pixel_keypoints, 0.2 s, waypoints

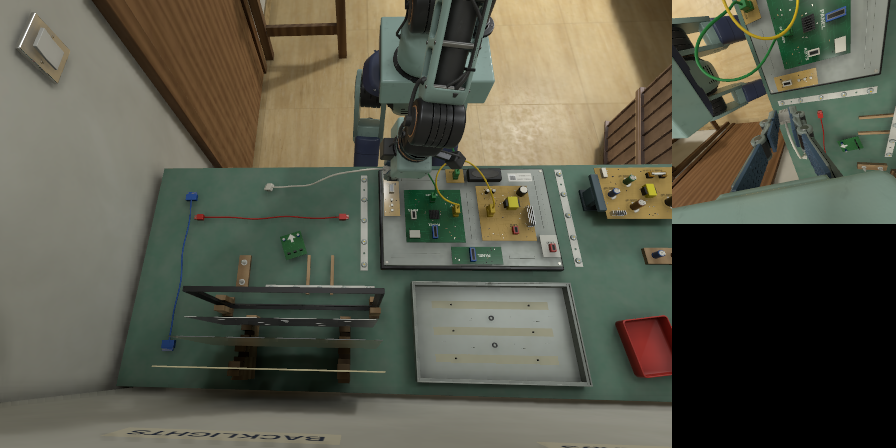R 122 -122 787, -7 7 99, -2 100 -8, 19. Base. Camera 880, -5 -36 -93

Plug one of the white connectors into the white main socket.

R592405506567419501567439500 B500500500
